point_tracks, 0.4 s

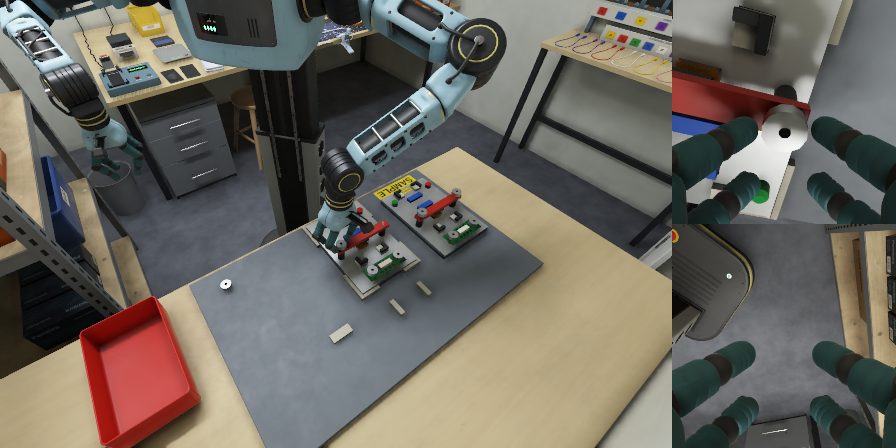R -521 -139 830, -3 60 80, -93 28 -24, 31, tips 19 -23 131, 19 24 131, -19 24 131, -19 -23 131. L -1 35 810, -6 62 78, -66 57 -49, 29, tips 19 23 131, 19 -22 131, -19 -22 131, -19 22 131. Base. Camera 716, -1 -66 -75
0: (98.5, 126.9, 0.734)
1: (135.7, 164.5, 0.836)
2: (113.5, 169.4, 0.824)
3: (0.019, -0.023, 0.131)
4: (0.019, 0.024, 0.131)
5: (-0.019, 0.024, 0.131)
6: (-0.019, -0.023, 0.131)
10: (337.7, 204.7, 0.716)
11: (327.9, 243.5, 0.798)
12: (341.2, 231.6, 0.822)
13: (0.019, 0.023, 0.131)
14: (0.019, -0.022, 0.131)
15: (-0.019, -0.022, 0.131)
16: (-0.019, 0.022, 0.131)
base: (0.000, 0.000, 0.000)

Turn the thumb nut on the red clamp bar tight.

0: (98.5, 126.8, 0.734)
1: (135.7, 164.5, 0.836)
2: (113.4, 169.4, 0.824)
3: (0.019, -0.024, 0.131)
4: (0.019, 0.023, 0.131)
5: (-0.019, 0.023, 0.131)
10: (336.5, 207.1, 0.711)
11: (335.9, 250.9, 0.783)
12: (330.0, 235.5, 0.814)
